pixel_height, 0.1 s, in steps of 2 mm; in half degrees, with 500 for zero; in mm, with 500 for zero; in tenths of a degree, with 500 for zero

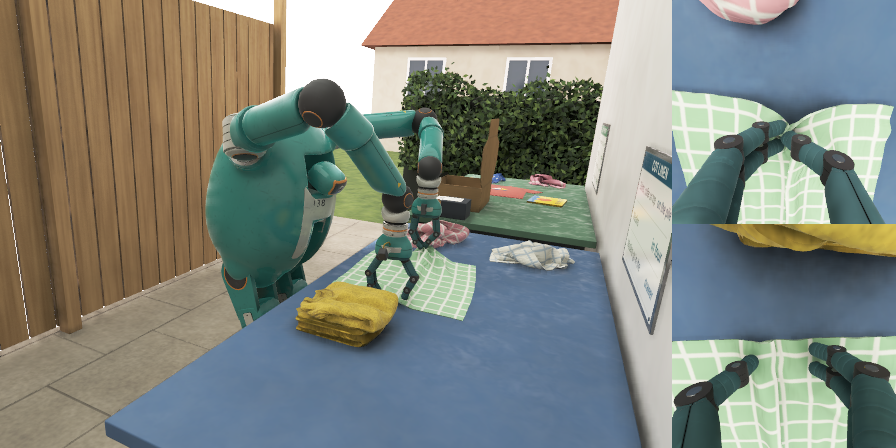R 153 445 1042, 0 100 0, -91 0 41, 55, tips 0 -37 145, 12 35 147, -12 35 146. L 289 413 1347, 2 100 1, 91 -1 -42, 0, tips 0 5 146, 12 -5 146, -12 -7 147. Base. Camera 1290, 1 26 97, 100 -4 0

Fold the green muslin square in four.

R390294418500500500499t500500500i500500501m500501501 L423243439500500500500t500475485i500517491m500519491
